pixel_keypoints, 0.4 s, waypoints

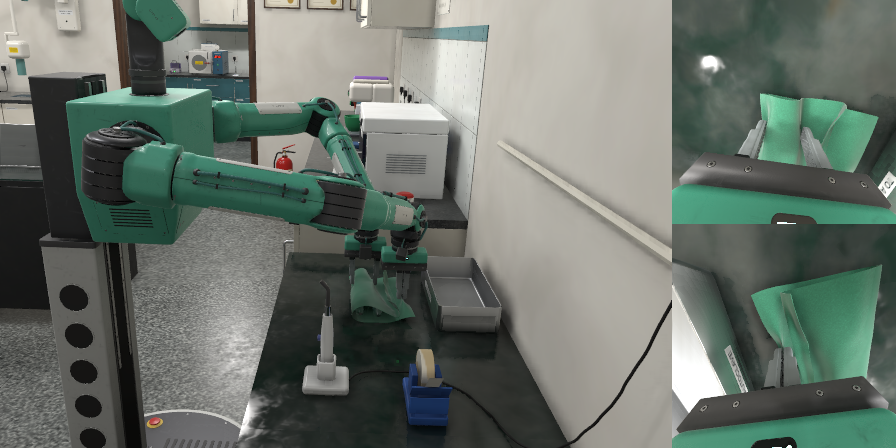R 168 178 1428, -2 95 32, -100 -3 2, 2. L 76 153 1540, -3 95 32, 100 4 -2, 51. Base. Camera 1421, 3 -95 -32

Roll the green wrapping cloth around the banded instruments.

R551518491552584492547584492 L528521500537583500515581500 B500500500
